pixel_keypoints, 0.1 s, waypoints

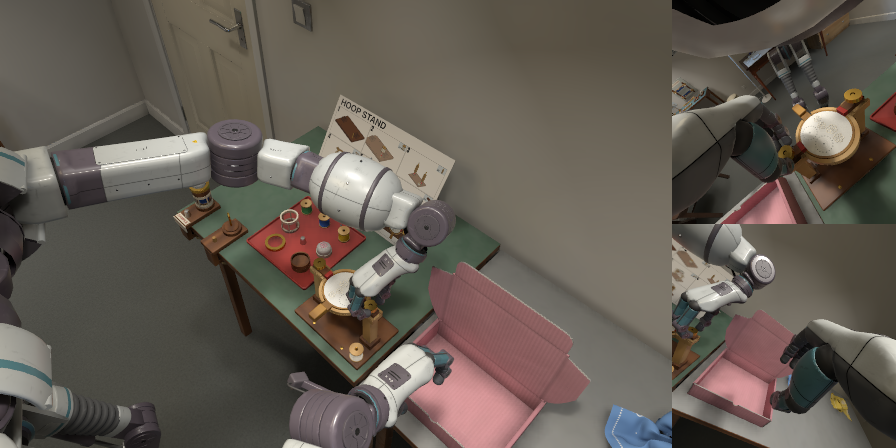R 134 277 873, 33 50 80, 69 -71 16, 56, tips 21 20 153, 30 96 155, 6 96 154. L 78 175 1152, 1 66 75, 86 -39 33, 22, tips 21 -36 153, 34 -79 155, 9 -78 155. Base. Camera 1164, -3 -66 -75

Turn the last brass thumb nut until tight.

R561713500564766500592719499t500500500i500500500m500499500 L536568500540605505528627495t500502500i499498500m500498500
